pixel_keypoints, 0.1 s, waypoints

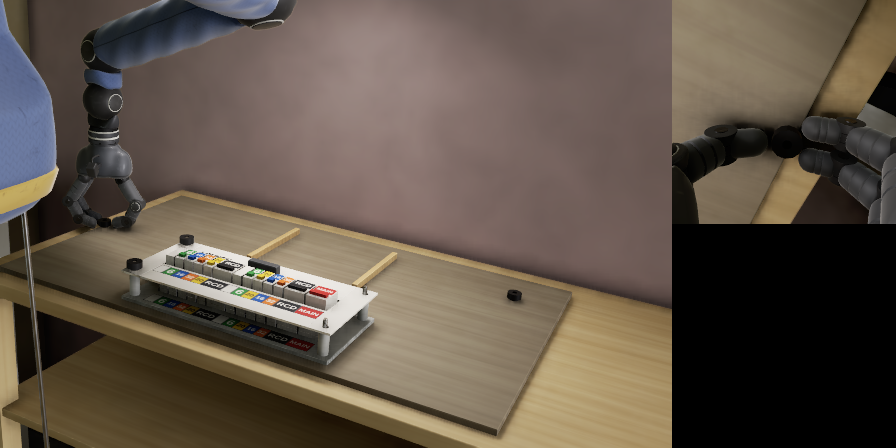R -480 3 1625, -8 94 33, -99 -11 7, 27, tips 0 -25 159, 15 24 160, -15 24 160. Base. Camera 598, 8 -94 -33

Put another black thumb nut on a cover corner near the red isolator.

R269417500280501500262499500t500504500i500496500m500496500 B500500500
